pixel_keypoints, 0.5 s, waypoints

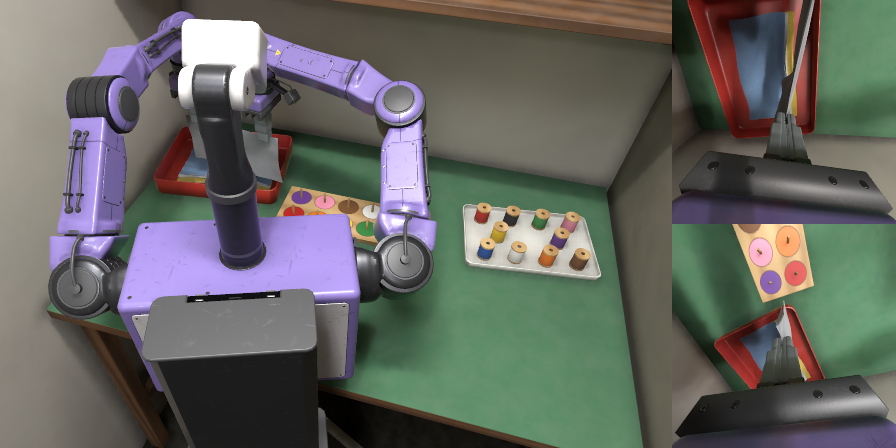R -167 -208 1195, -2 70 71, -38 65 -66, 2. L -335 -259 1242, -1 71 71, -38 65 -66, 2. Base. Camera 1699, 2 -70 -71

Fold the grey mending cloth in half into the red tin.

R424298499429363497427369501 L353272499361342501364337497 B500500500
